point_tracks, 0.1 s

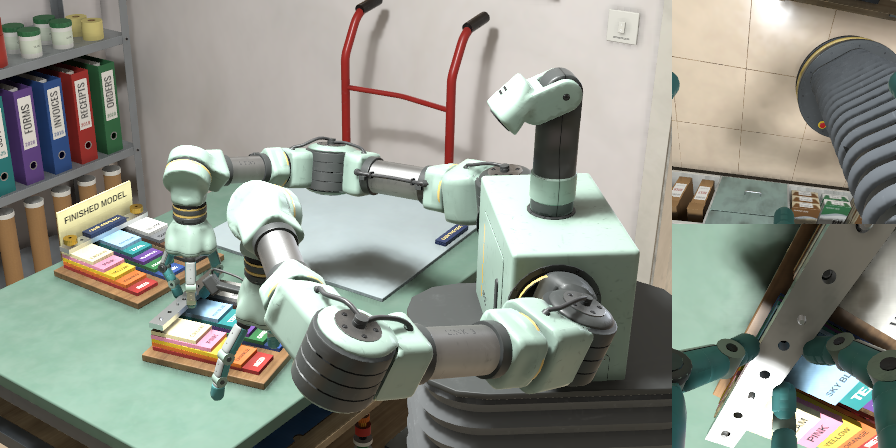R -261 127 1892, -3 92 40, 91 19 -36, 34, tips 0 -27 146, 20 12 145, -21 12 146. L -87 202 1424, 1 90 43, -3 -43 90, 142, tips 0 82 147, 71 -41 147, -71 -41 147. Base. Camera 1840, -1 -90 -43
0: (189.4, 232.9, 1.844)
1: (177.9, 290.2, 1.902)
2: (203.8, 296.6, 1.882)
3: (0.000, -0.027, 0.146)
4: (0.020, 0.012, 0.145)
5: (-0.021, 0.012, 0.146)
10: (267.6, 293.9, 1.373)
11: (272.6, 339.5, 1.498)
12: (269.8, 405.7, 1.351)
13: (0.000, 0.082, 0.147)
14: (0.071, -0.041, 0.147)
15: (-0.071, -0.041, 0.147)
base: (0.000, 0.000, 0.000)

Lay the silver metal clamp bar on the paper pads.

0: (187.4, 230.9, 1.841)
1: (181.2, 289.5, 1.896)
2: (199.8, 293.7, 1.882)
3: (0.000, -0.018, 0.143)
4: (0.019, 0.005, 0.144)
5: (-0.021, 0.008, 0.145)
10: (267.8, 293.9, 1.373)
11: (272.8, 339.5, 1.497)
12: (270.0, 405.8, 1.351)
